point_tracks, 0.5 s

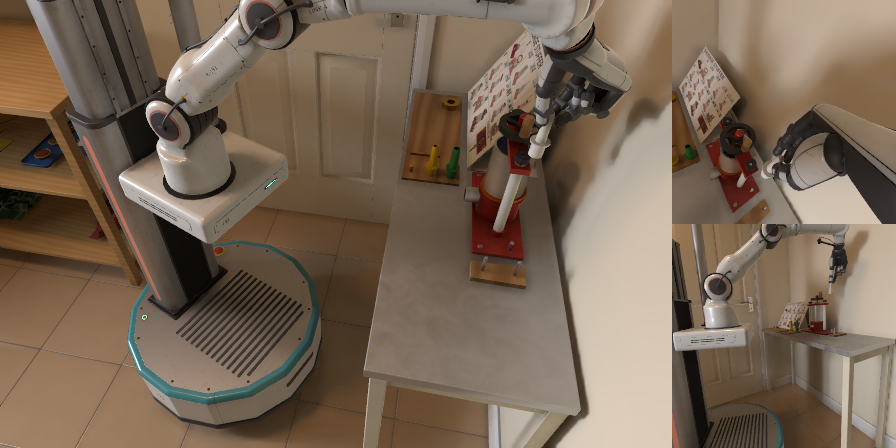R 386 -195 850, -4 56 82, 93 -27 24, 9, tips 22 51 177, 34 82 179, 9 81 178, -14 58 90, -31 56 82. Base. Camera 1594, -1 -70 -71
0: (582.6, 56.7, 0.751)
1: (544.2, 115.7, 0.847)
2: (557.6, 112.1, 0.854)
3: (0.022, 0.051, 0.177)
4: (0.034, 0.082, 0.179)
5: (0.009, 0.081, 0.178)
6: (-0.014, 0.058, 0.090)
7: (-0.031, 0.056, 0.082)
base: (0.000, 0.000, 0.000)

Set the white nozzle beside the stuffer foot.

0: (571.8, 113.0, 0.821)
1: (538.5, 161.6, 0.917)
2: (550.6, 158.3, 0.923)
3: (0.022, 0.053, 0.177)
4: (0.033, 0.081, 0.178)
6: (-0.014, 0.057, 0.091)
7: (-0.030, 0.056, 0.083)
